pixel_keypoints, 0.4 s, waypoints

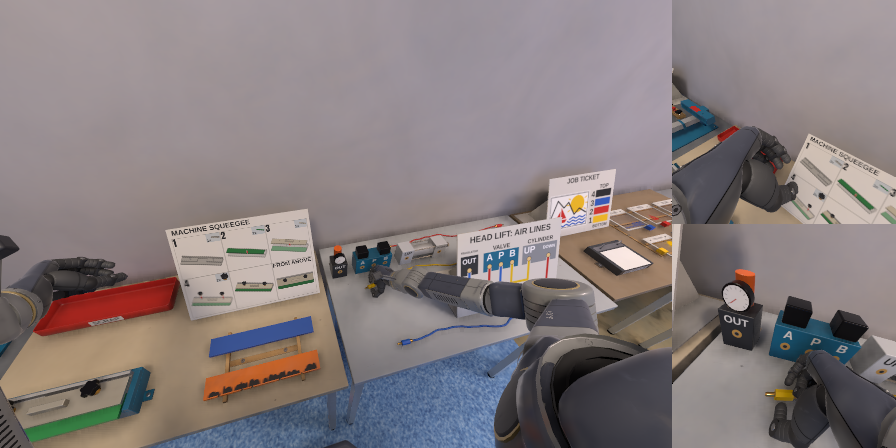R 126 230 873, -38 71 60, -7 -66 74, 14, tips 17 26 106, 17 68 108, 6 43 74, -10 40 66, -21 39 60. L -431 93 462, 34 8 94, 88 32 -35, 26, tips 15 -26 125, 21 -67 125, 4 -67 125, -12 -68 122, -28 -70 109. Base. Camera 749, 0 -75 -67

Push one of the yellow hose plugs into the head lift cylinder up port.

R550564501534602496533586505t500499500i500500500m500500500r499500500l500500500 L176584499282577501270565497t500500500i500500500m500500500r500500500l500500500 B500500500
